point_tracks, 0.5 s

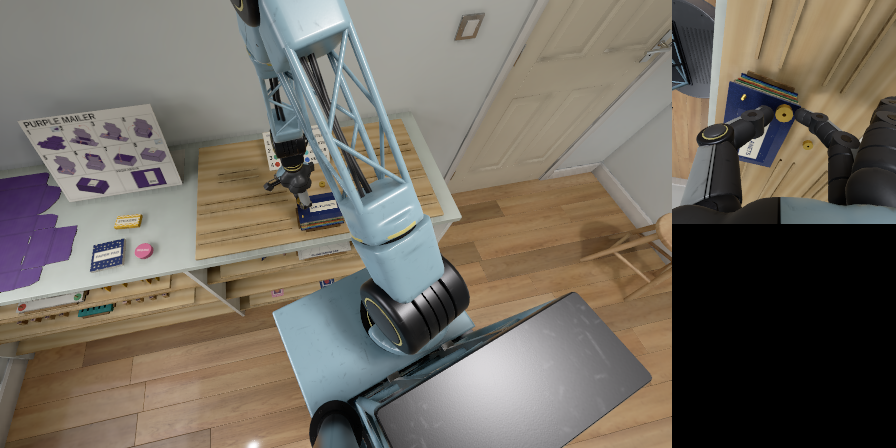R -126 -89 1017, 0 48 88, -50 -76 41, 28, tips 0 -27 176, 30 122 159, 0 25 179, -30 124 157. Camera 938, 0 -49 -87
0: (294.5, 176.3, 0.911)
1: (301.9, 202.7, 1.007)
2: (295.7, 192.6, 1.027)
3: (0.000, -0.027, 0.176)
4: (0.030, 0.122, 0.159)
5: (0.000, 0.025, 0.179)
6: (-0.030, 0.124, 0.157)

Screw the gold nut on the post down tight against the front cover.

0: (294.6, 176.1, 0.912)
1: (305.6, 197.0, 1.019)
2: (291.8, 198.1, 1.016)
3: (0.000, -0.027, 0.175)
4: (0.030, 0.126, 0.156)
5: (0.000, 0.024, 0.179)
